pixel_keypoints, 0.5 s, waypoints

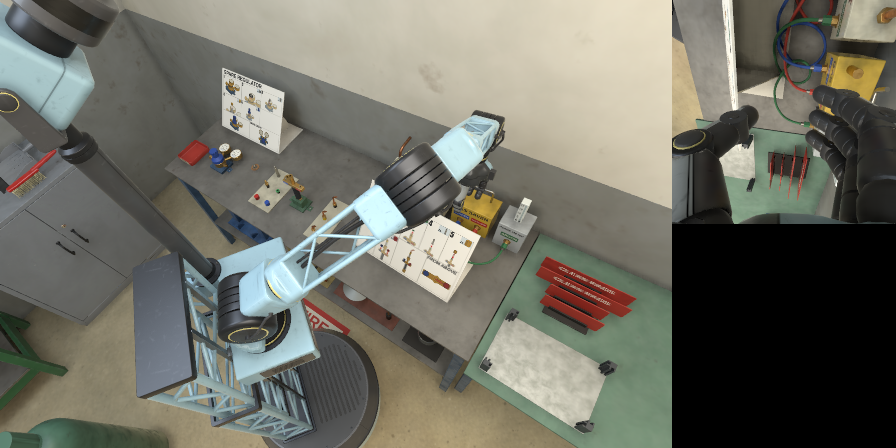R 415 -83 1224, 7 62 78, 59 -66 47, 59, tips 0 -42 176, 30 40 178, 0 40 178, -30 40 178. Base. Camera 1344, -15 -53 -84

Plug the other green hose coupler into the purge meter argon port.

R663419473647474472658448477t500500500i500500500m500500500r500500500 B500500500
